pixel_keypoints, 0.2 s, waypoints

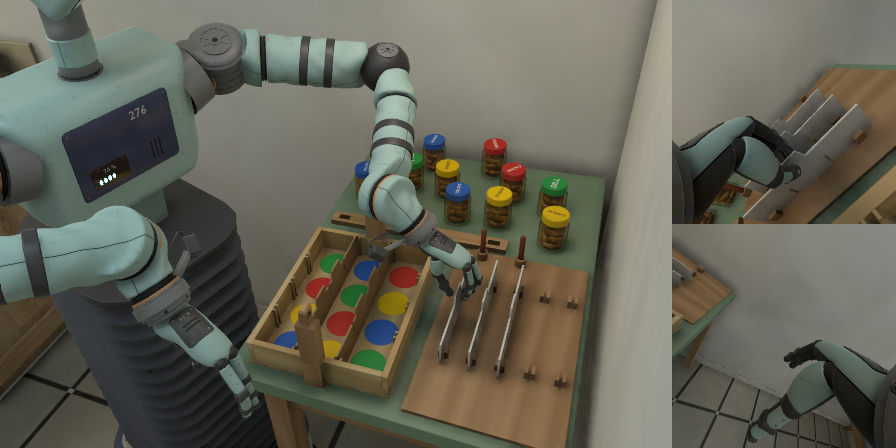R -135 190 728, 9 78 62, 75 36 -56, 81, tips 13 -10 103, 18 89 104, 3 90 105. L 201 112 1011, 21 79 57, -90 -7 43, 12, tips 13 -27 104, 18 -51 105, 4 -51 105. Base. Camera 1624, -9 -78 -62

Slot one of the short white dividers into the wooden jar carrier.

R365632500 L611517501612600499625602503t500497500i500505500m500505500 B500500500
